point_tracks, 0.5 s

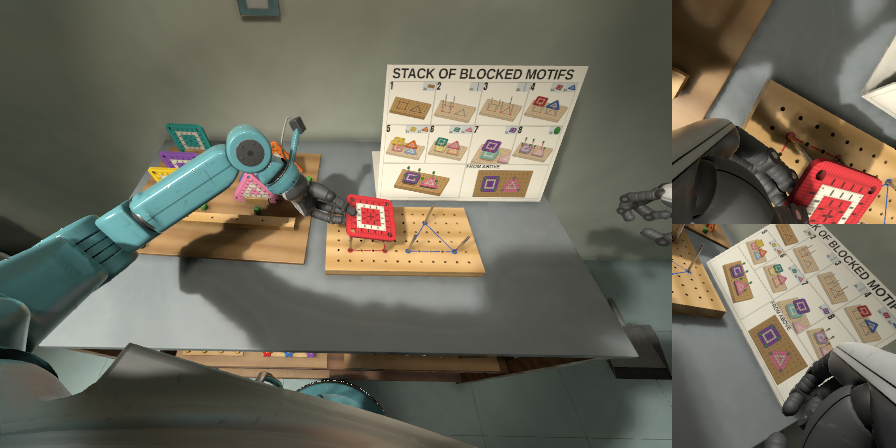R 552 6 484, -7 48 87, -50 -77 39, 9, tips 18 30 107, 18 64 107, 7 43 74. L 27 -20 522, 94 35 4, 20 -43 -88, 0, tips 16 -39 123, 25 -54 125, 7 -53 124. Base. Head 14 55. Camera 522, 0 -57 -82
0: (718.8, 187.2, 0.380)
1: (639.0, 232.4, 0.479)
2: (624.1, 220.1, 0.490)
3: (0.018, 0.030, 0.107)
4: (0.018, 0.064, 0.107)
5: (0.007, 0.043, 0.074)
10: (292.0, 191.7, 0.518)
11: (349.5, 210.7, 0.514)
12: (347.1, 215.3, 0.531)
13: (0.016, -0.039, 0.123)
14: (0.025, -0.054, 0.125)
15: (0.007, -0.053, 0.124)
base: (0.000, 0.000, 0.000)
head: (0.244, 0.960)

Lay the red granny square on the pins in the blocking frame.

0: (718.6, 187.1, 0.380)
1: (638.9, 232.4, 0.479)
2: (623.9, 220.0, 0.490)
3: (0.018, 0.029, 0.107)
5: (0.007, 0.044, 0.073)
10: (292.8, 198.6, 0.535)
11: (348.4, 217.1, 0.531)
12: (346.1, 221.3, 0.548)
13: (0.017, -0.055, 0.117)
14: (0.023, -0.047, 0.122)
15: (0.006, -0.043, 0.119)
head: (0.243, 0.960)
